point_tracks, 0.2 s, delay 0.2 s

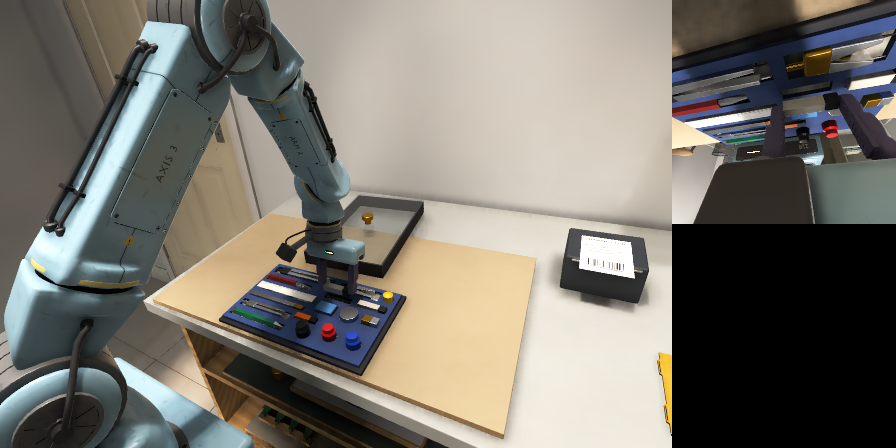R -21 108 726, 1 95 30, 86 14 -49, 55. Base. Camera 499, -12 -87 -48
0: (322.6, 219.7, 0.690)
1: (308.2, 274.8, 0.744)
2: (340.7, 283.1, 0.708)
base: (0.000, 0.000, 0.000)

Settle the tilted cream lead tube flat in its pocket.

0: (322.8, 221.4, 0.693)
1: (310.2, 277.1, 0.744)
2: (338.5, 284.3, 0.712)
